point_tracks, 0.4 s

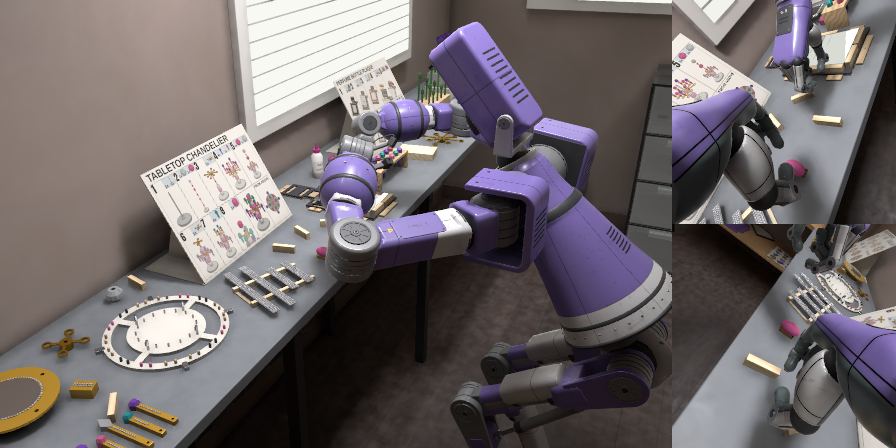R 50 -50 1769, 3 89 45, -49 41 -77, 11, tips 17 28 106, 18 66 108, 6 44 74, -10 41 66. L 19 -23 1587, 2 89 45, 39 40 -83, 11, tips 17 -29 106, 18 -65 108, 7 -44 74, -10 -40 66. Base. Camera 827, -3 -89 -45
0: (352.4, 163.6, 1.715)
1: (356.0, 202.6, 1.781)
2: (350.7, 207.0, 1.757)
3: (0.017, 0.028, 0.106)
4: (0.018, 0.066, 0.108)
5: (0.006, 0.044, 0.074)
6: (-0.010, 0.041, 0.066)
10: (341.9, 167.7, 1.534)
11: (345.3, 216.0, 1.575)
12: (340.3, 211.1, 1.600)
13: (0.017, -0.029, 0.106)
14: (0.018, -0.065, 0.108)
15: (0.007, -0.044, 0.074)
16: (-0.010, -0.040, 0.066)
base: (0.000, 0.000, 0.000)

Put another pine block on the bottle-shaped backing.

0: (342.9, 175.3, 1.704)
1: (345.9, 214.1, 1.771)
2: (341.4, 218.8, 1.746)
10: (328.3, 175.5, 1.460)
11: (331.3, 226.1, 1.500)
12: (328.5, 220.4, 1.527)
